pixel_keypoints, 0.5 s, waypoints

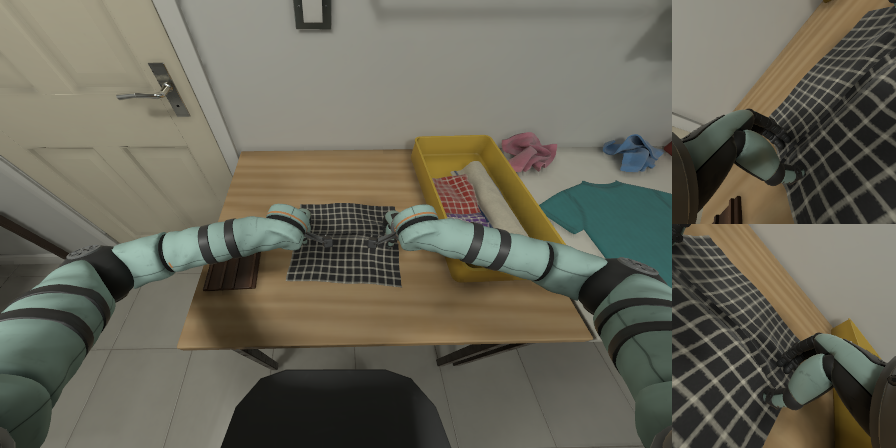R 136 33 640, 0 59 81, 1 -81 59, 35, tips 13 14 104, 18 62 105, 3 61 105. L -79 27 644, 1 57 82, -1 82 -57, 34, tips 13 -15 104, 18 -61 105, 4 -61 105. Base. Head 0 46. Camera 549, 0 -59 -81

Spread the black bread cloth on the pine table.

R560473501552532497550502504t500497500i500506500m500506500 L464472502469530497470499506t501508500i500494500m500494500 B500500500
